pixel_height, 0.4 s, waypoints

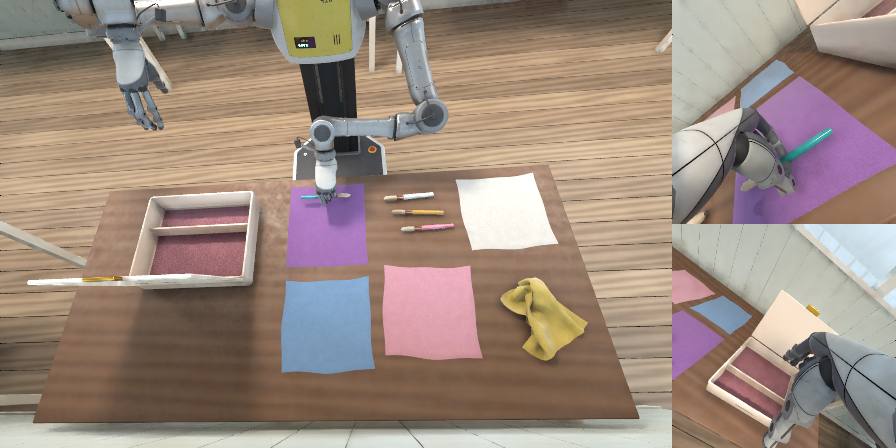R -495 584 639, 0 100 0, 1 0 -100, 104, tips 9 -10 133, 25 112 135, 7 113 135, -11 113 131. L -121 974 585, 0 100 0, -2 0 100, 1, tips 18 -39 122, 19 -63 123, 7 -48 70, -11 -46 62. Base. Camera 999, -8 89 44, 100 9 0

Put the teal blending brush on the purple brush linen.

R160105415500500500500 L325199011500500500499t499496499i501505498m500500500r500500500 B500500500
